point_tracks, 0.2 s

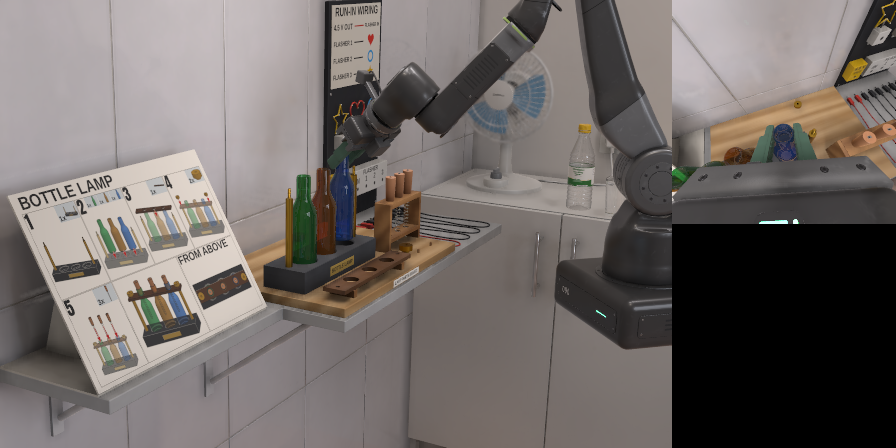R 9 -121 1876, -54 51 67, 71 -16 69, 26. Camera 586, 2 -97 -26
0: (375.6, 122.6, 1.795)
1: (331.3, 160.7, 1.860)
2: (348.3, 157.8, 1.891)

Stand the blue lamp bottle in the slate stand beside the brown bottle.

0: (375.5, 122.9, 1.795)
1: (336.0, 160.2, 1.869)
2: (343.4, 159.0, 1.883)
